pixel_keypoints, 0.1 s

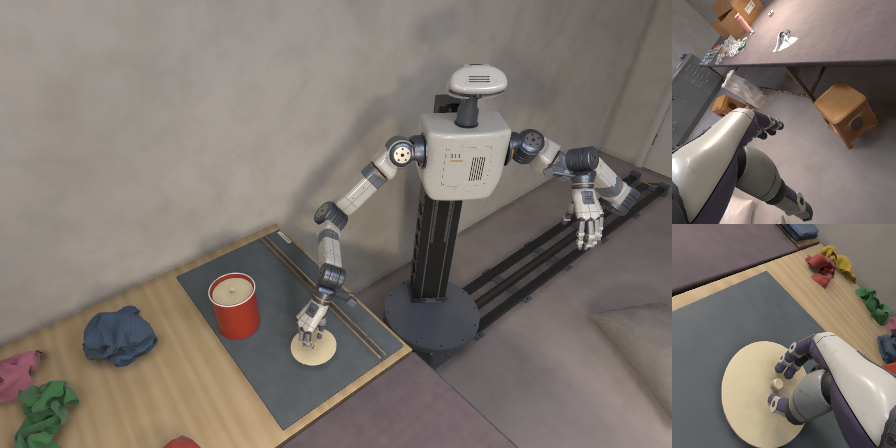R -69 368 1485, 2 78 62, -67 47 -57, 27, tips 15 26 124, 23 68 126, 6 68 125, -10 40 66, -21 39 59. L 716 28 1411, 2 78 62, -4 -62 78, 96, tips 15 12 123, 21 -106 124, 4 -106 125, -13 -107 122, -28 -104 102. Base. Camera 1253, -2 -78 -62

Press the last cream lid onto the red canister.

R475634500482665498473676502t500500500i500500500m500500500r500500500l501500499 L747464500 B500500500
